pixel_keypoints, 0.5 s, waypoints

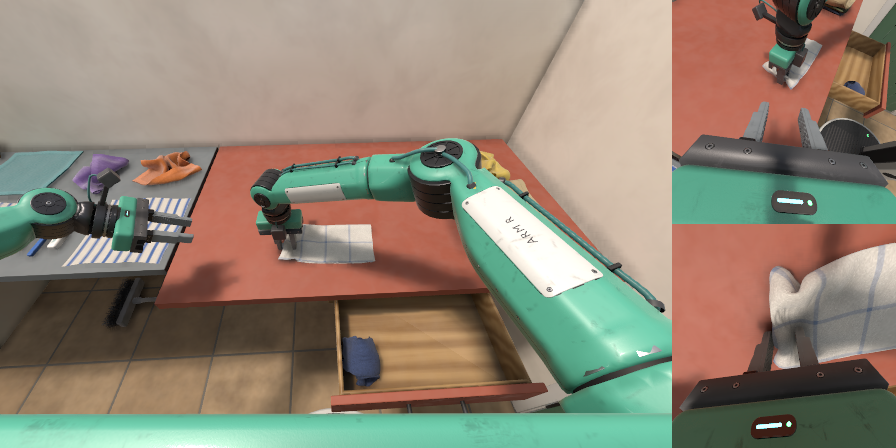R -139 59 766, 4 67 75, 100 -4 -2, 30. L -330 13 593, 76 14 64, 39 69 -61, 41. Base. Head 0 48. Camera 1444, 0 -67 -75

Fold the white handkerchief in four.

R449487505452531504462530504 L281495499351522500350493500 B500500500 E500500
